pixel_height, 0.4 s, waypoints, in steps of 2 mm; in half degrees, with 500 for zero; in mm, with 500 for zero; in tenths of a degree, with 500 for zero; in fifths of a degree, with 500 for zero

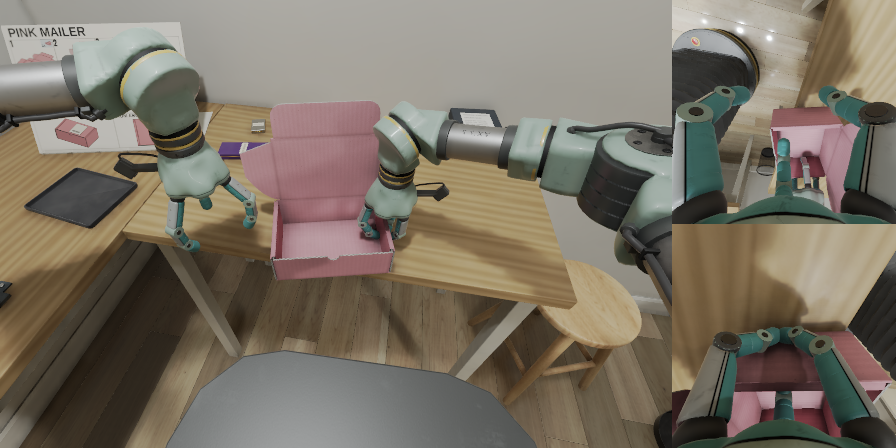R 100 519 434, -1 100 0, -47 0 -88, 5, tips 0 -12 143, 4 -3 145, -13 7 143. L -195 399 360, 2 100 1, -52 0 85, 86, tips 0 51 147, 43 -25 147, -44 -26 147. Base. Head 8 48. Camera 1340, 0 75 66, 100 0 0

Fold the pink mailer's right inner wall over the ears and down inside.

R384234410500500500512t500518490i468487473m523487484 L216221470499500501501i500500500m500500500 B500500500
